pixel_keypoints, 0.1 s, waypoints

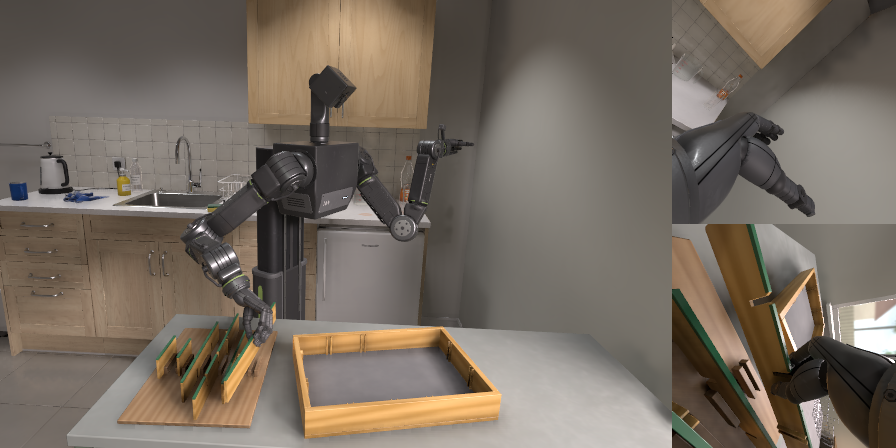R -182 264 991, -5 95 -31, 99 7 7, 1, tips 13 32 105, 18 47 106, 3 45 105, -11 42 103, -23 42 92. L 490 -304 1664, 99 -3 13, 14 25 -96, 81, tips 13 10 103, 18 -89 104, 3 -90 105, -11 -90 102, -24 -88 86. Base. Camera 578, 3 -97 -24

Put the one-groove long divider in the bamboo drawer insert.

R424576493416655493423655493t500506498i500496499m500499499r500500499l500501500 L597379500633380500622377500 B500500501
